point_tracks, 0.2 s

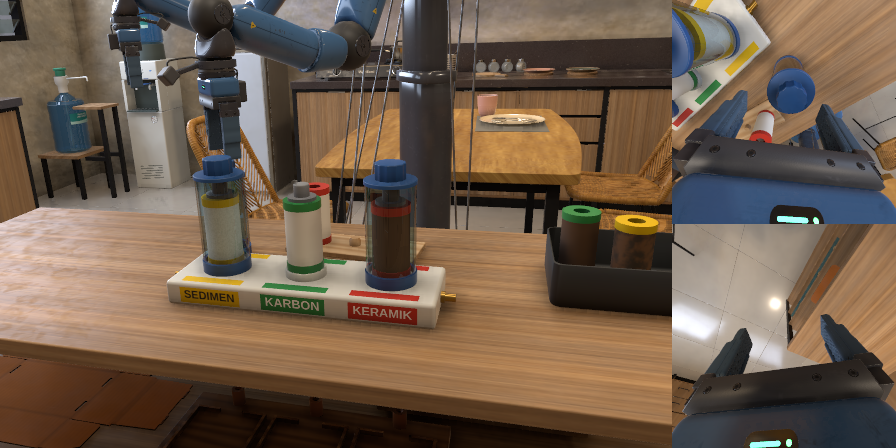R -498 -352 1455, 4 95 32, 39 28 -88, 94. L -200 -137 1051, 4 95 32, -44 -27 86, 94. Base. Camera 409, -4 -95 -32
0: (126.3, 29.4, 1.416)
1: (131.8, 78.9, 1.505)
2: (135.7, 82.2, 1.405)
10: (216.3, 77.6, 1.013)
11: (214.7, 141.7, 1.100)
12: (232.3, 151.8, 1.003)
base: (0.000, 0.000, 0.000)

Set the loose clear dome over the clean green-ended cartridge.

0: (126.3, 29.4, 1.415)
1: (131.8, 78.9, 1.504)
2: (135.7, 82.2, 1.404)
10: (213.7, 79.3, 1.022)
11: (212.7, 142.6, 1.110)
12: (228.9, 153.0, 1.011)
